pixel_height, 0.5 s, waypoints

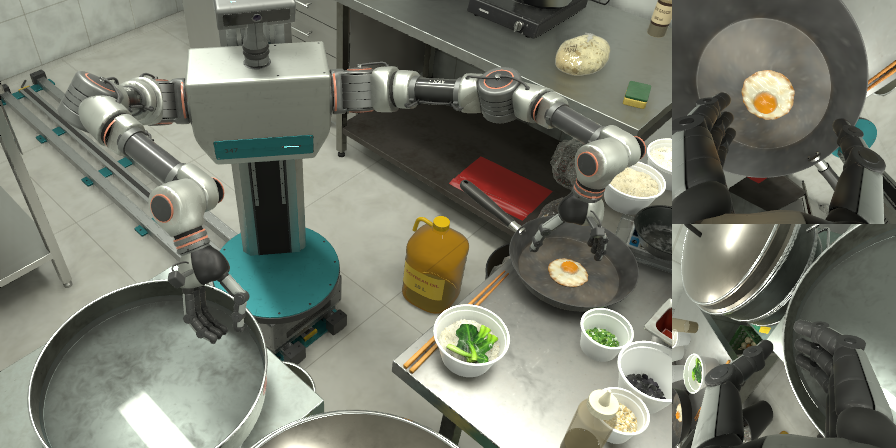R -193 952 724, 36 73 -59, -90 43 -1, 24, tips 0 -22 145, 23 20 147, 0 20 147, -23 20 147. L 507 1055 1021, -7 100 -6, -100 -7 -2, 118, tips 0 68 145, 23 -67 146, 0 -67 146, -23 -67 146. Base. Camera 1139, 0 69 72, 100 0 0

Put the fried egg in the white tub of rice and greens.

R226326186500500500501t500500500i500500500m500500500r500500500 L566265030507502512499t500500500i500500500m500500500r500500500 B500500500
